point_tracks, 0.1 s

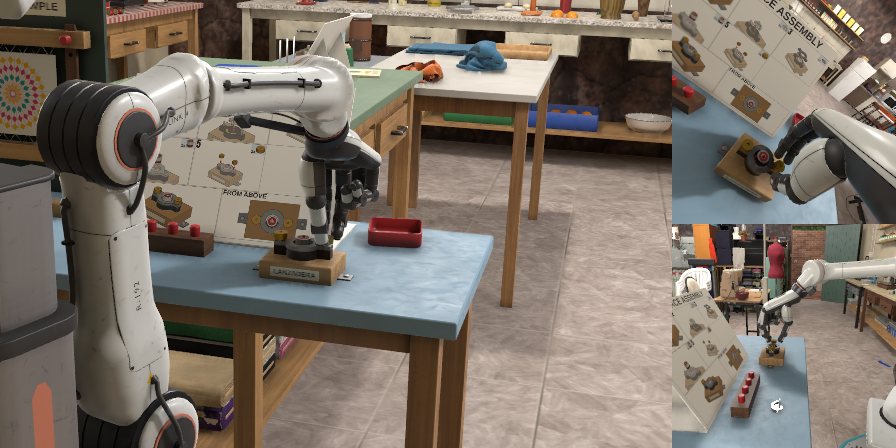R -16 12 1566, -1 94 34, 26 -32 91, 24, tips 22 43 176, 33 89 178, 9 89 178, -14 57 94, -30 55 85. Base. Camera 1334, 3 -96 -29
0: (325.6, 157.0, 1.525)
1: (321.3, 235.0, 1.545)
2: (328.9, 225.8, 1.586)
3: (0.022, 0.043, 0.176)
4: (0.033, 0.089, 0.178)
5: (0.009, 0.089, 0.178)
6: (-0.014, 0.057, 0.094)
7: (-0.030, 0.055, 0.085)
base: (0.000, 0.000, 0.000)

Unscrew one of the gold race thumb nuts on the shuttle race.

0: (325.5, 156.8, 1.526)
1: (322.1, 233.9, 1.550)
2: (328.0, 226.6, 1.582)
3: (0.022, 0.048, 0.176)
4: (0.033, 0.084, 0.178)
5: (0.009, 0.085, 0.178)
6: (-0.015, 0.057, 0.094)
